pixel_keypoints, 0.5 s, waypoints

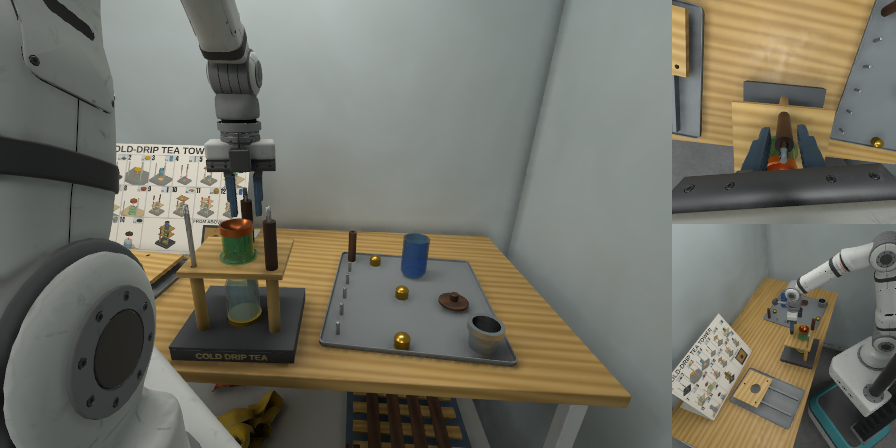R -161 -27 612, -2 93 37, 99 -4 16, 31. Base. Camera 414, 2 -93 -37

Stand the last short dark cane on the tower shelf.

R403342477393448478425446480 B500500500
